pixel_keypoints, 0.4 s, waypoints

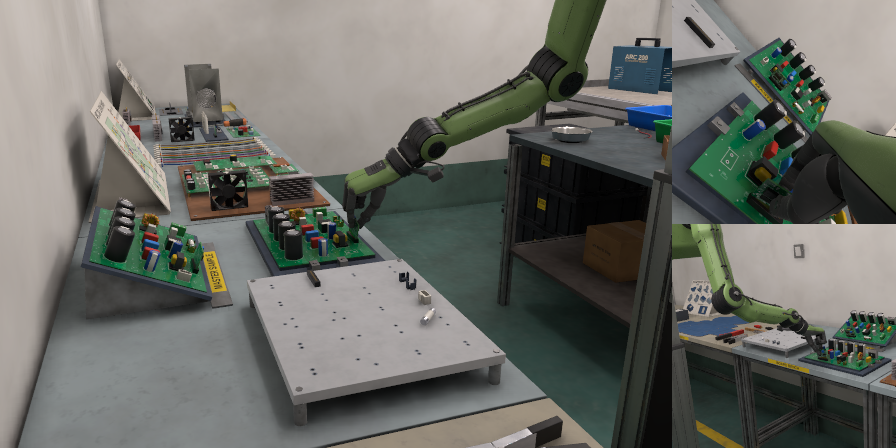R 40 -4 1229, -23 83 50, -95 -7 -31, 0, tips 15 38 125, 16 54 126, 6 45 63, -10 43 56. Base. Camera 414, -2 -94 -33

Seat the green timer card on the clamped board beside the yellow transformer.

R534421500523498500514497500t503515495i502485494m500500500r500500500 B500500500
